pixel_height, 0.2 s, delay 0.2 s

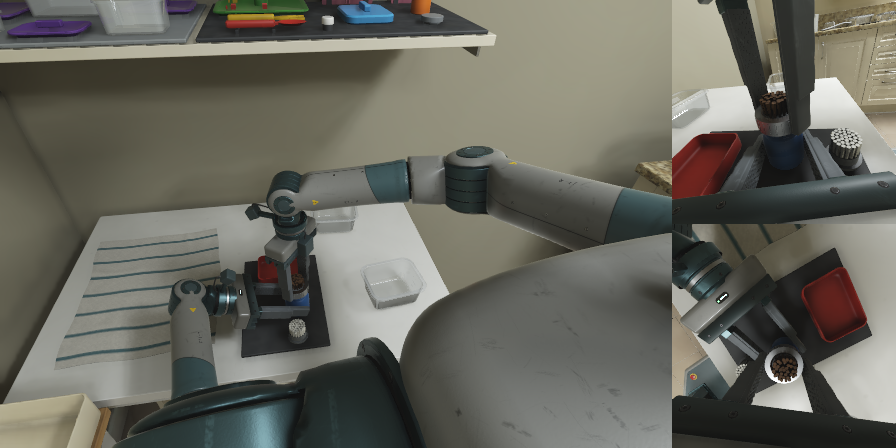R -88 670 596, 0 100 0, 47 0 88, 58. L -81 728 599, 88 37 31, 33 0 -94, 57. Camera 762, 1 63 78, 100 -1 0

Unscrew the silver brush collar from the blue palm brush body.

R295285088500543500515 L299300034500500500490
